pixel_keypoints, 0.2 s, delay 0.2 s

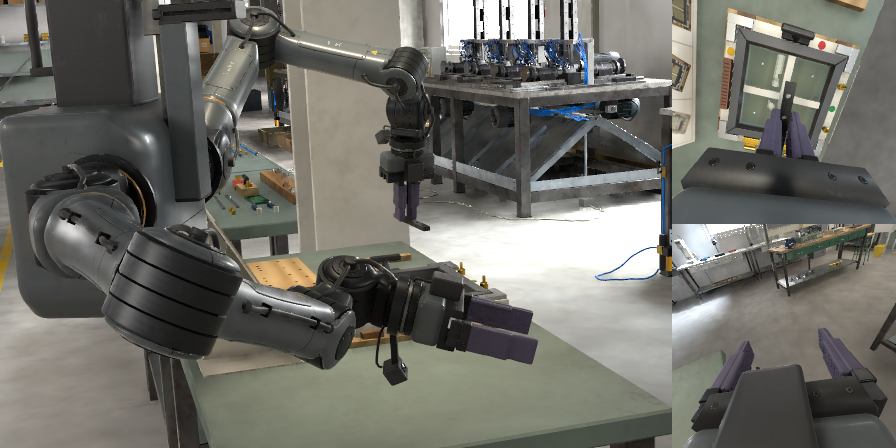R 212 126 1140, 97 22 -9, -14 20 -97, 94. L 135 -21 1940, 0 93 36, 95 -11 28, 13. Base. Camera 575, -6 -98 -20

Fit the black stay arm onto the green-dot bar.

R582626500 L590395511593482509583484512
